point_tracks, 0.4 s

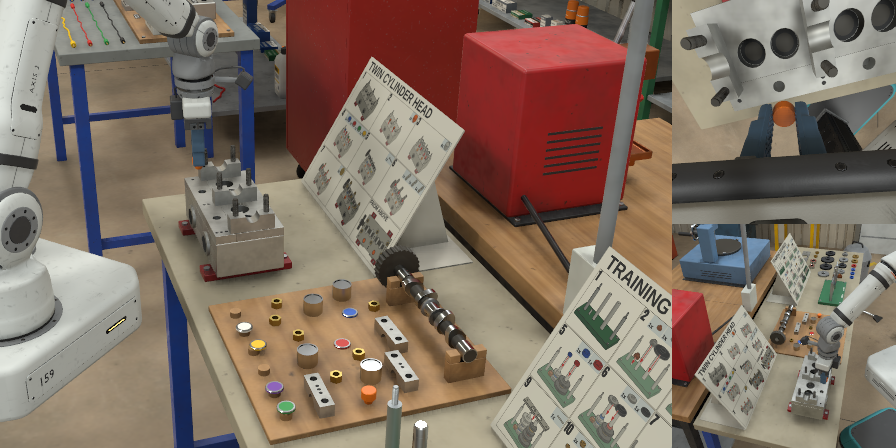R -249 -123 1783, -2 89 46, 17 45 -87, 20. Base. Camera 871, 2 -89 -46
0: (194.5, 92.2, 1.728)
1: (196.9, 150.9, 1.800)
2: (198.0, 159.6, 1.765)
base: (0.000, 0.000, 0.000)

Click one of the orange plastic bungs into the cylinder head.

0: (194.3, 104.3, 1.742)
1: (196.8, 164.0, 1.807)
2: (197.4, 168.5, 1.789)
